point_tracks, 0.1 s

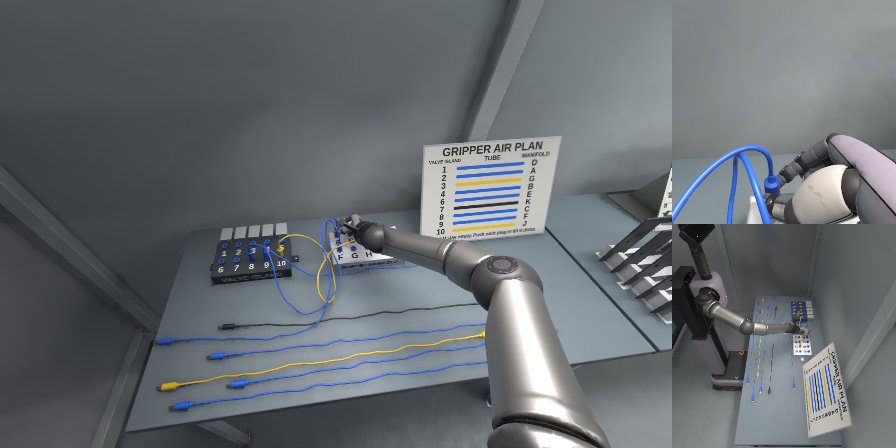R 6 17 826, -68 31 66, 33 -67 66, 1, tips 13 30 104, 13 51 105, 6 38 53, -8 36 47. Base. Camera 678, 0 -70 -72
0: (367.0, 215.6, 0.747)
1: (335.8, 231.0, 0.819)
2: (338.1, 226.2, 0.833)
3: (0.013, 0.030, 0.104)
4: (0.013, 0.051, 0.105)
5: (0.006, 0.038, 0.053)
6: (-0.008, 0.036, 0.047)
base: (0.000, 0.000, 0.000)

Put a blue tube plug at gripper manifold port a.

0: (367.2, 216.8, 0.750)
1: (336.1, 232.0, 0.823)
2: (338.3, 227.5, 0.836)
3: (0.015, 0.051, 0.096)
4: (0.017, 0.030, 0.097)
5: (0.006, 0.038, 0.054)
6: (-0.008, 0.036, 0.048)
